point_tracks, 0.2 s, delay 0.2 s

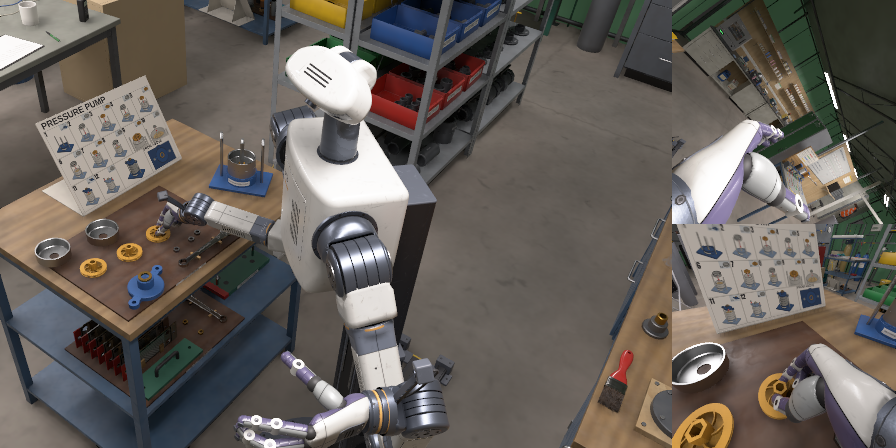R -523 13 1931, -64 65 42, -17 -65 74, 6, tips 15 31 124, 16 61 125, 6 44 73, -10 40 65, -22 39 59. L -90 222 870, -88 -45 15, 41 -57 71, 96, tips 15 12 123, 21 -106 124, 4 -106 125, -13 -107 122, -28 -104 102. Base. Camera 1324, 11 -77 -63
0: (179.9, 200.6, 1.881)
1: (158.0, 230.5, 1.922)
2: (158.2, 224.7, 1.941)
3: (0.015, 0.031, 0.124)
4: (0.016, 0.061, 0.125)
5: (0.006, 0.044, 0.073)
6: (-0.010, 0.040, 0.065)
7: (-0.022, 0.039, 0.059)
10: (346.8, 434.9, 0.852)
11: (287.5, 358.8, 0.912)
12: (245.2, 424.1, 0.829)
13: (0.015, 0.012, 0.123)
14: (0.021, -0.106, 0.124)
15: (0.004, -0.106, 0.125)
16: (-0.013, -0.107, 0.122)
17: (-0.028, -0.104, 0.102)
base: (0.000, 0.000, 0.000)

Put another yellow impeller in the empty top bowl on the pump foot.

0: (179.5, 187.8, 1.854)
1: (157.4, 217.7, 1.897)
2: (157.6, 213.3, 1.912)
3: (0.017, 0.048, 0.119)
4: (0.018, 0.046, 0.119)
5: (0.006, 0.044, 0.069)
6: (-0.010, 0.040, 0.061)
7: (-0.021, 0.040, 0.055)
10: (346.9, 434.8, 0.852)
11: (287.5, 358.7, 0.912)
12: (245.2, 424.0, 0.829)
